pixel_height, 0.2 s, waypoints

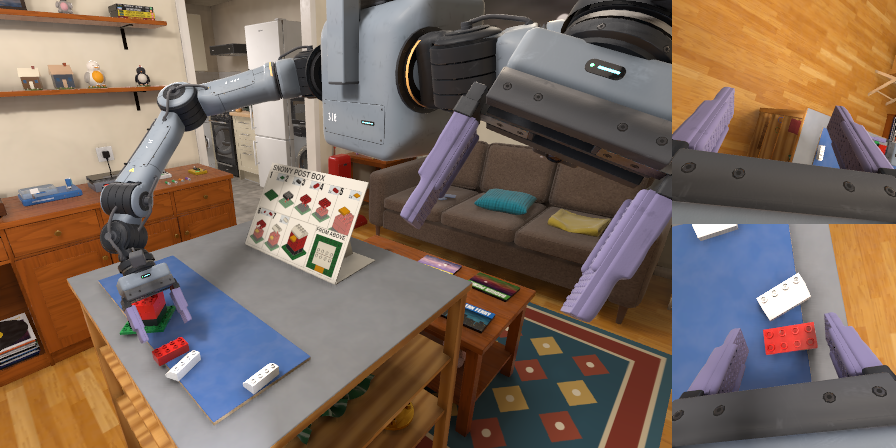R -358 474 629, 46 77 -44, -69 0 -72, 78. L 94 100 202, -53 80 -27, -77 -32 55, 94. Base. Camera 551, -1 38 93, 100 2 0

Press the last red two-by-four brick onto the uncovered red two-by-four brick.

R164325078500500500500 L494248452 B500500500
